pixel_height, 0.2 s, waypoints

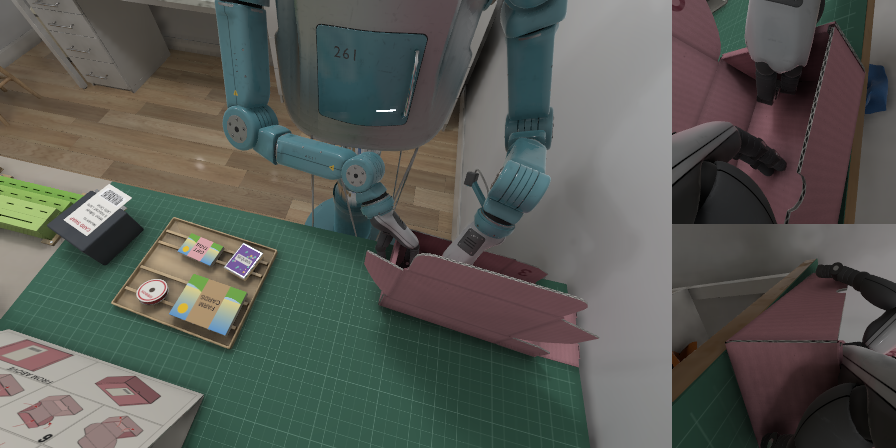R 120 607 247, -21 77 -60, 95 0 -32, 9, tips 15 38 123, 21 58 125, 4 64 125. L 268 599 256, 30 95 3, 74 -26 62, 96, tips 16 8 123, 21 -99 126, 4 -106 125. Base. Camera 630, 1 86 52, 100 -1 0

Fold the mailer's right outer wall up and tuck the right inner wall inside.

R389272020500500500491t503512495i500498499m500499499 L457266020505500496498t500499500i502506501m501495500 B500500500
